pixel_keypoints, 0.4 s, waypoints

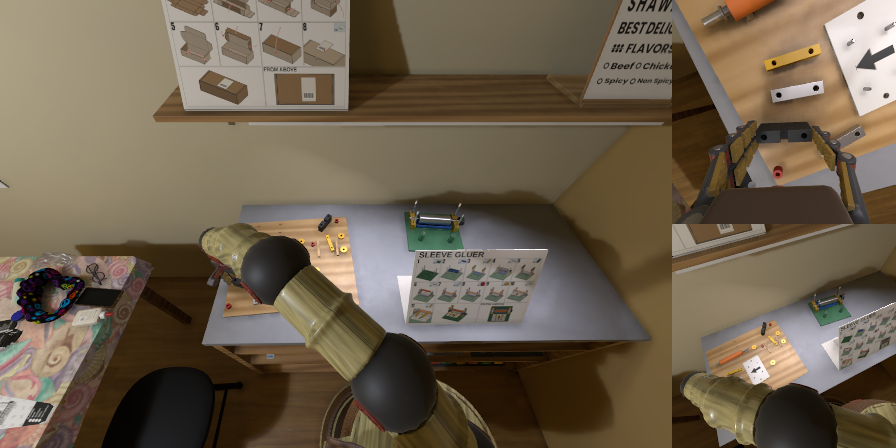R -356 219 945, -1 61 79, 96 23 -16, 84. Base. Camera 931, 1 -61 -79

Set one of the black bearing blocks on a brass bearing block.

R393555470393574472415584474 B500500500
